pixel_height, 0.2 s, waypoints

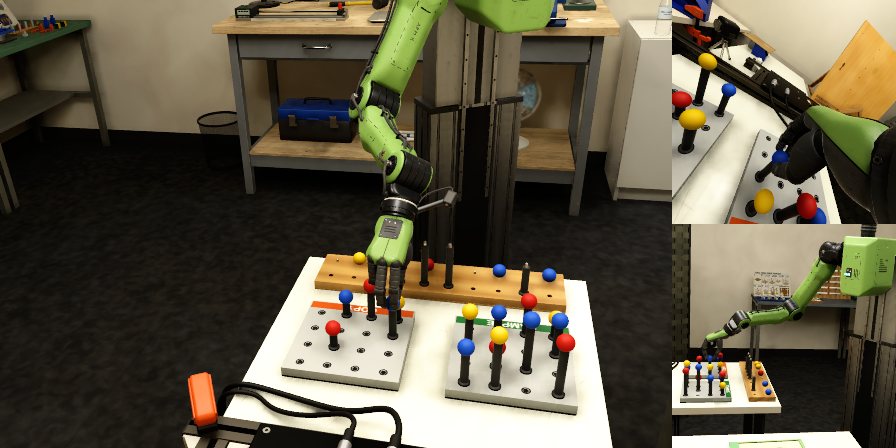R 69 641 931, -6 99 -15, -38 -16 -91, 17, tips 17 31 124, 24 64 125, 5 63 125, -10 44 55. Camera 742, -2 47 88, 100 5 0

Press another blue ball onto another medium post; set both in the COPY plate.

R392297100500500500502t500499500i500502500m500502500r500500500
